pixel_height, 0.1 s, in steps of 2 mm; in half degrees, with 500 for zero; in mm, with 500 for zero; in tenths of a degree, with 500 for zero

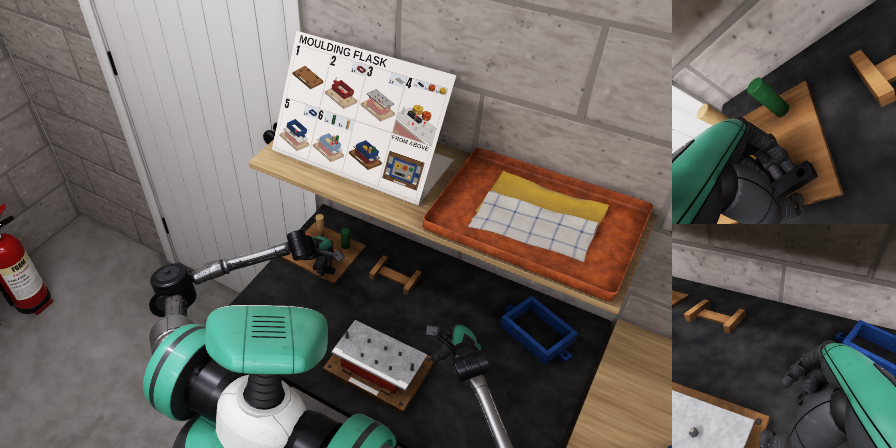R 195 1302 883, -41 86 30, 54 -3 84, 32, tips 15 14 124, 15 79 126, 6 44 74, -10 40 66, -21 39 60. L -94 1382 1220, 1 100 1, -36 1 -93, 21, tips 15 -27 125, 21 -62 126, 4 -62 125, -12 -63 122, -28 -67 109. Base. Camera 2186, -3 70 71, 100 4 0

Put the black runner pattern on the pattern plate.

R439346442500500500501t500500500i500500500m500500500r500500499l500500500 L323266402500500500496t500501500i500506500m500505500r500505500l500506500 B500500500
